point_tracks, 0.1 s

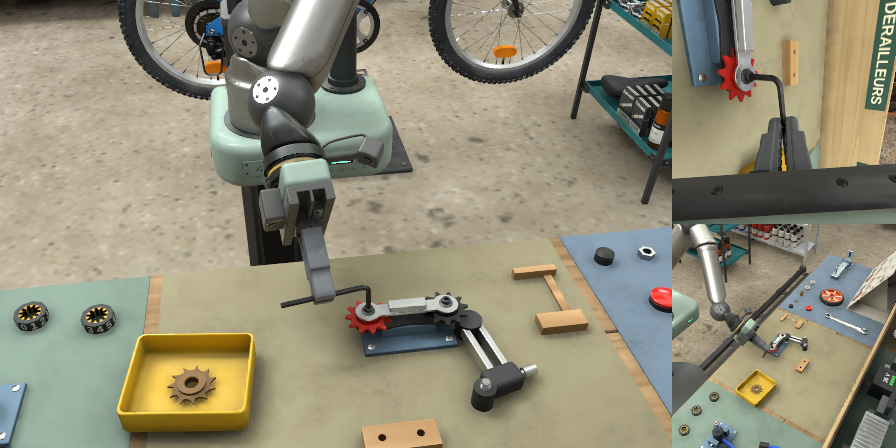R -14 66 679, 22 91 -36, 13 -39 -91, 4. Base. Camera 1426, -1 -79 -62
0: (298.1, 183.3, 0.722)
1: (320.0, 292.1, 0.690)
2: (322.7, 284.9, 0.668)
base: (0.000, 0.000, 0.000)

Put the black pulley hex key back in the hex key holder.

0: (297.6, 179.2, 0.718)
1: (320.1, 287.8, 0.684)
2: (322.4, 281.7, 0.666)
